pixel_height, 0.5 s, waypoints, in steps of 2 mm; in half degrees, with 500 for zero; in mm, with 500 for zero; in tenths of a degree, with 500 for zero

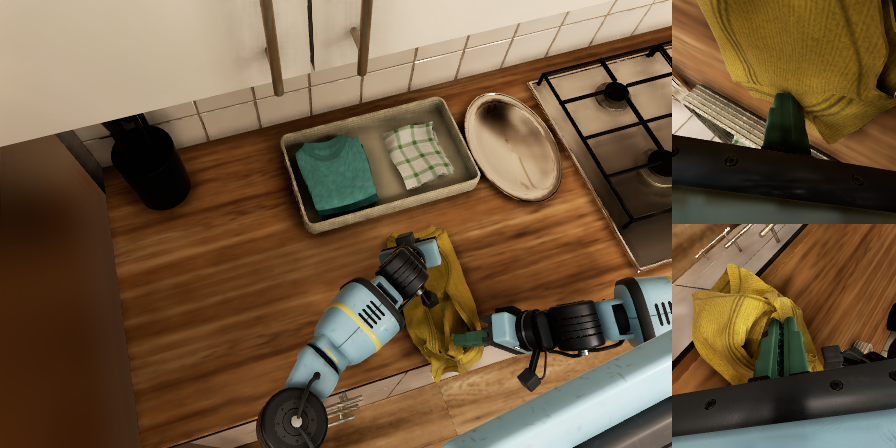R 237 955 209, -69 72 4, -72 -69 5, 2. L 176 1016 425, 27 76 59, -91 40 -10, 0. Base. Camera 1944, 0 91 42, 100 -1 0

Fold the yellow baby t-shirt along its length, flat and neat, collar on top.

R458345484500500498498 L409237463500500500500 B500500500
